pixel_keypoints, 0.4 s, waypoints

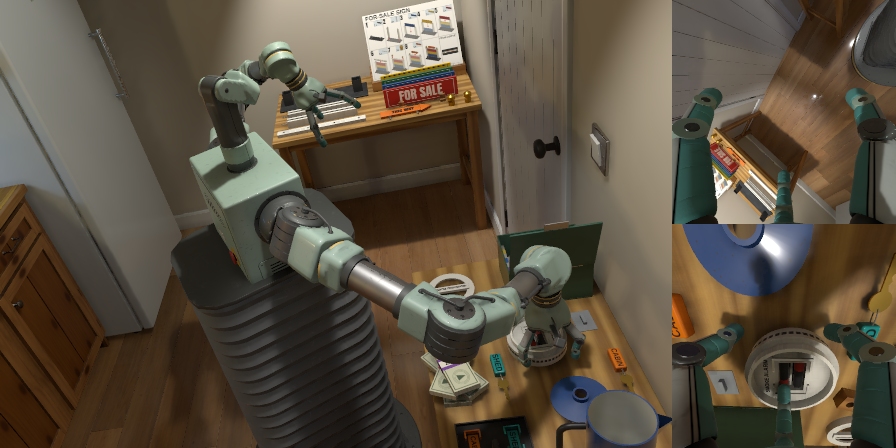R 455 266 1341, 21 77 60, -86 -14 49, 100, tips 0 -58 147, 50 29 147, -51 29 145. L -9 -290 1747, 59 57 57, -33 82 -47, 142, tips 0 82 147, 71 -41 147, -71 -41 147. Base. Camera 1940, -21 -79 -58

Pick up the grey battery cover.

R707623501735691500681673498t500500500i500500500m501499502 L471301500487377500506314500 B500500500
